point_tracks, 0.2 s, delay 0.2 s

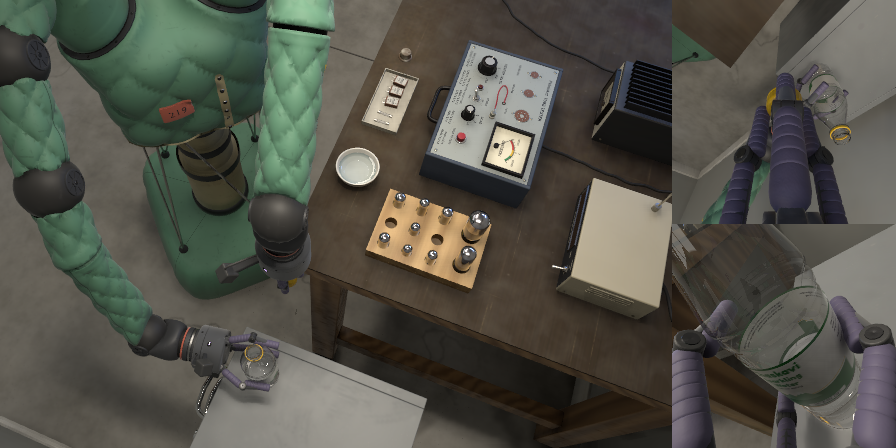R -121 263 1103, 98 21 0, -19 88 -42, 81. L -83 89 988, -3 42 91, 77 59 -25, 30. Camera 1817, 3 -43 -90
0: (210.1, 347.9, 1.103)
1: (277.9, 335.6, 1.124)
2: (265.1, 388.1, 1.081)
10: (282.7, 248.5, 0.880)
11: (297.6, 284.2, 0.982)
12: (275.6, 266.3, 0.995)

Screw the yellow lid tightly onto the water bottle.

0: (210.3, 347.9, 1.105)
1: (277.4, 337.9, 1.124)
2: (265.9, 385.3, 1.085)
10: (248.4, 307.7, 0.838)
11: (261.4, 331.9, 0.945)
12: (251.0, 325.4, 0.949)
